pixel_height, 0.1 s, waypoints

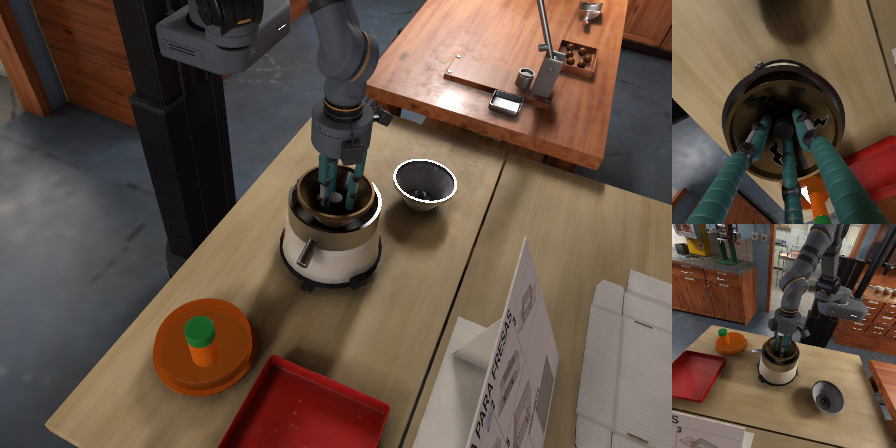R 45 679 680, 1 100 -1, 97 -1 -25, 39. Camera 835, 5 74 67, 100 -7 0

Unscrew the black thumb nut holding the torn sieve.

R334198157501603499500
